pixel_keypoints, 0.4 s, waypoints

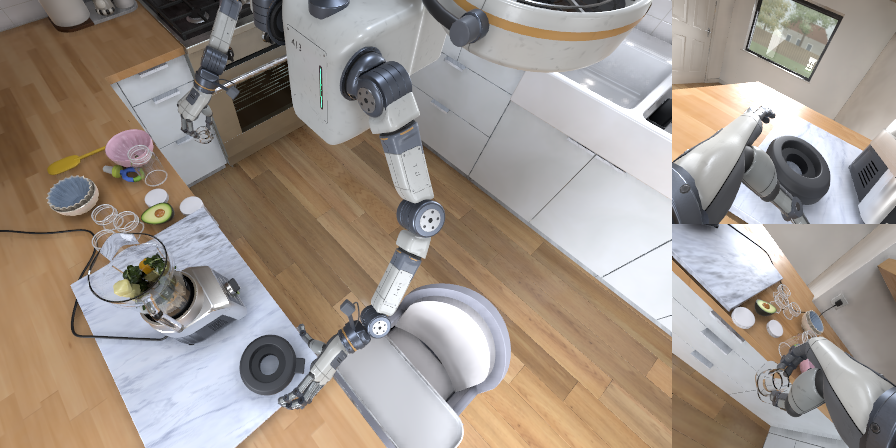R -424 -296 1057, -13 42 90, -70 60 -38, 29, tips 15 23 124, 23 68 125, 7 66 125, -10 43 55, -22 42 51. L -110 317 771, -91 13 40, 18 -75 64, 96, tips 15 36 107, 21 -130 107, 4 -130 108, -12 -131 105, -30 -124 85. Camera 1825, 1 -51 -86

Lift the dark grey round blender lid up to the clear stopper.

R356316500370355497361363503t503523493i498486496m500492497r500500501l501498502 L487704527450667526435741528t500500500i500500500m500500500r500501500l500499499
